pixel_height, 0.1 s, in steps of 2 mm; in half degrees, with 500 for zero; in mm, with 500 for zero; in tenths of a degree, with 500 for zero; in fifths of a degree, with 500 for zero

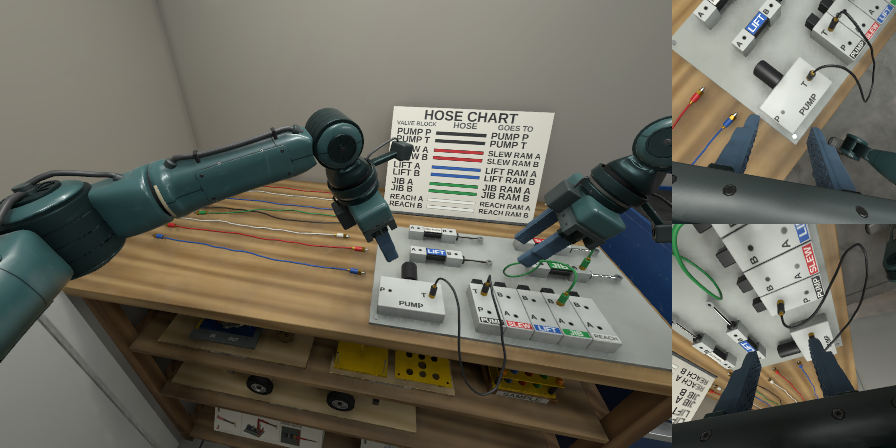R 315 302 374, -39 90 21, -38 5 -93, 50. L 80 302 388, 40 90 17, 26 7 -96, 50. Base. Head 0 34. Camera 1349, 0 56 83, 100 0 0

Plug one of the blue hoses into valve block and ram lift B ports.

R519238531496496483500 L356228531501506518500 B500500500
